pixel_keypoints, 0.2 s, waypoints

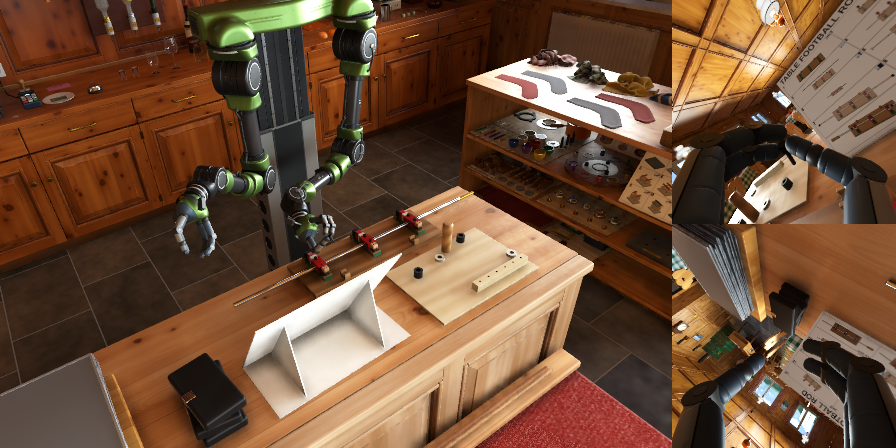R -367 68 1363, 14 94 -32, 59 18 79, 41, tips 0 -30 145, 12 29 147, -12 29 147. L -20 38 1561, 63 22 -74, -28 96 4, 2, tips 0 10 129, 12 -6 129, -12 -11 131. Base. Camera 1967, -6 -81 -58

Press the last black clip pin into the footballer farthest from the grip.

R356474500351535502367540498t500500500i500500501m500500501 L463509502487531509489525510t500498498i500500500m500504498 B500500500
